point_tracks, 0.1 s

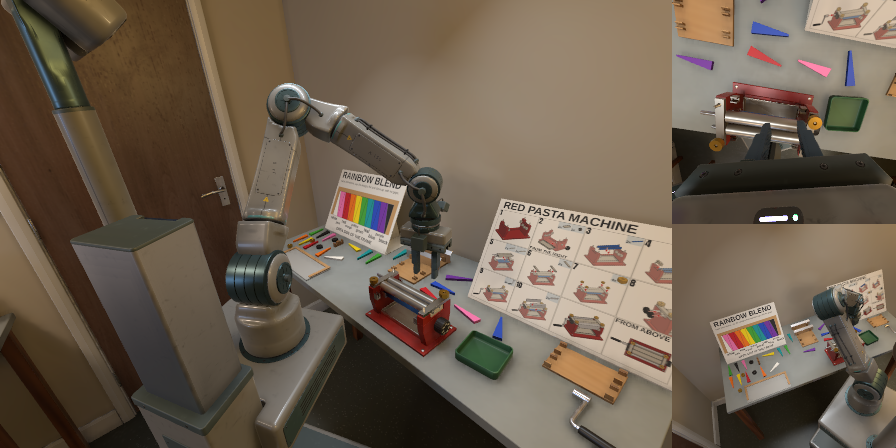R 226 118 768, 12 91 39, 77 16 -62, 37. Base. Camera 1371, -13 -92 -38
0: (424.4, 226.4, 0.722)
1: (414.3, 266.9, 0.786)
2: (435.6, 272.7, 0.751)
base: (0.000, 0.000, 0.000)

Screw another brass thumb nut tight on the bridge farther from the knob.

0: (401.1, 217.9, 0.772)
1: (392.1, 258.6, 0.827)
2: (413.5, 259.7, 0.809)
